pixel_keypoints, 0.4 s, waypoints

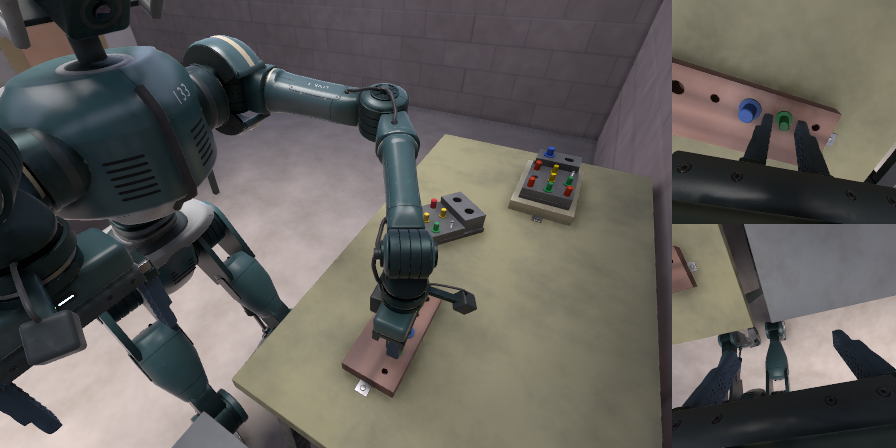R -214 130 337, 5 76 64, -54 56 -63, 110. L 102 197 588, 5 76 65, -47 59 -66, 27. Base. Camera 582, -5 -76 -64

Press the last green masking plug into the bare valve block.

L564613512555696510564662510 B500500500
